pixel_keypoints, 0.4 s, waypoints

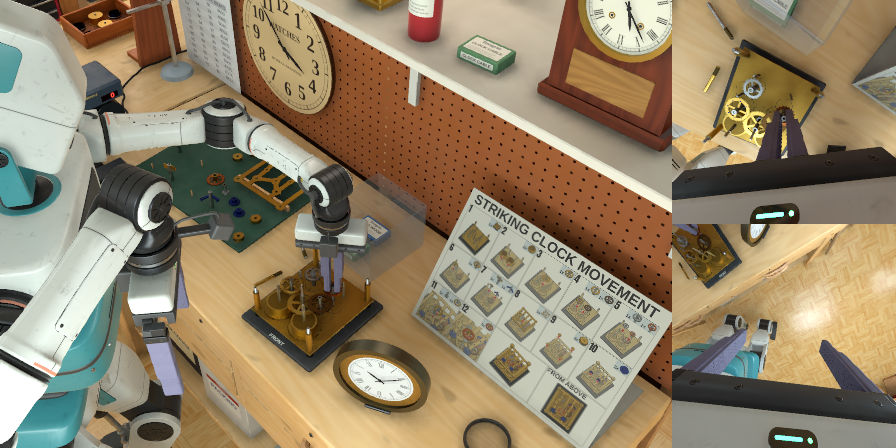R -212 155 969, 1 71 70, 10 70 -71, 128. L -6 118 1443, 1 71 70, 99 9 -11, 8. Base. Camera 1199, -1 -71 -70

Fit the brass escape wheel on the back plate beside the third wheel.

R324584501 L495530505501593506491592505 B500500500
